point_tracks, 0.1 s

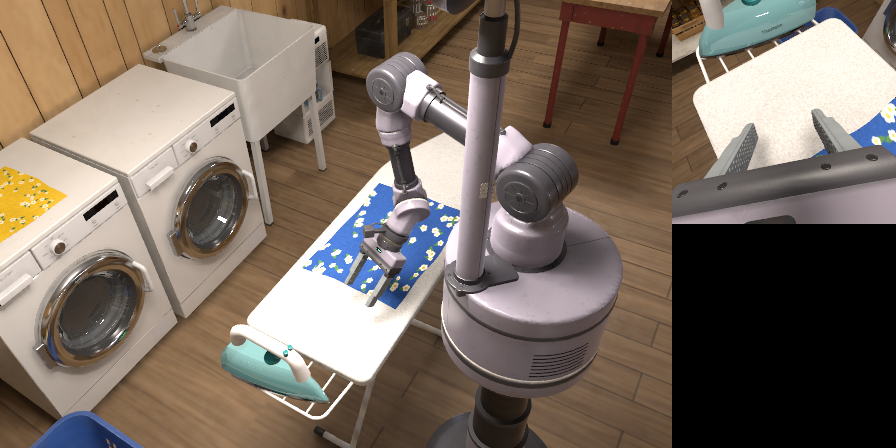R 62 169 1540, -44 81 37, -59 -58 56, 75. Camera 2137, -8 -72 -68
0: (382.1, 252.0, 1.495)
1: (371.3, 302.2, 1.513)
2: (348.2, 278.1, 1.567)

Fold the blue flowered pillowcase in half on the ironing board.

0: (389.4, 250.6, 1.501)
1: (377.4, 299.8, 1.525)
2: (358.4, 274.5, 1.585)
